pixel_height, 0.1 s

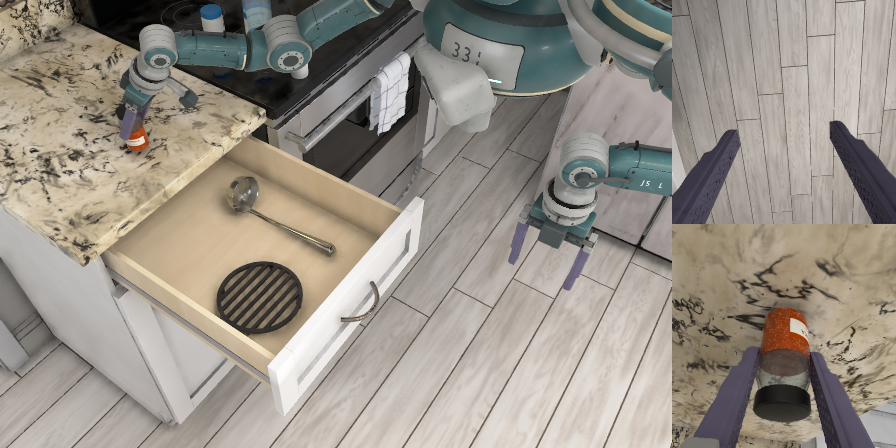R -414 759 945, -46 87 17, -34 0 -94, 43. L 314 762 583, 0 100 0, 82 0 -57, 80. Camera 999, -1 75 67, 100 1 0

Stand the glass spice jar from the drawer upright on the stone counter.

R132127234500500500491
